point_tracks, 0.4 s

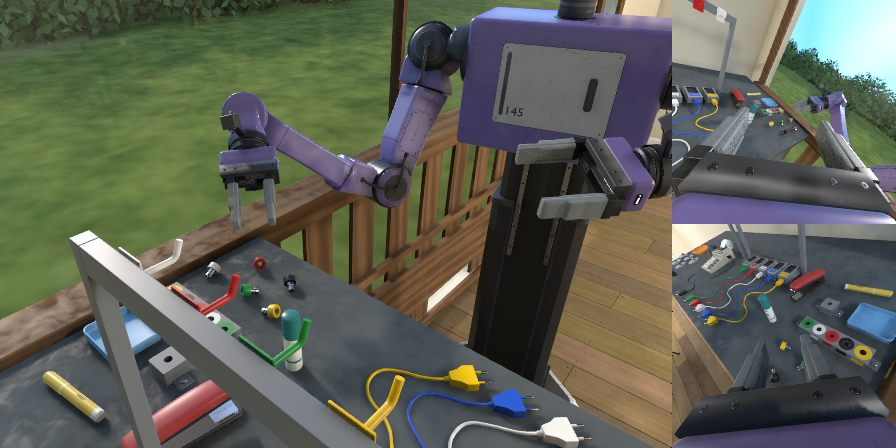R -134 -10 810, 14 89 -44, -99 12 -6, 46. L 261 -58 647, -100 7 4, -2 -72 69, 94. Camera 548, -1 -86 -51
0: (248.4, 155.8, 0.863)
1: (272.9, 214.5, 0.812)
2: (232.4, 219.3, 0.808)
10: (630.7, 172.0, 0.642)
11: (523.9, 151.0, 0.686)
12: (550.1, 209.5, 0.607)

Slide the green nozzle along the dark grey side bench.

0: (233.6, 192.8, 0.872)
1: (265.3, 254.2, 0.844)
2: (226.0, 261.2, 0.827)
10: (630.8, 171.9, 0.642)
11: (524.0, 150.9, 0.686)
12: (550.2, 209.4, 0.607)
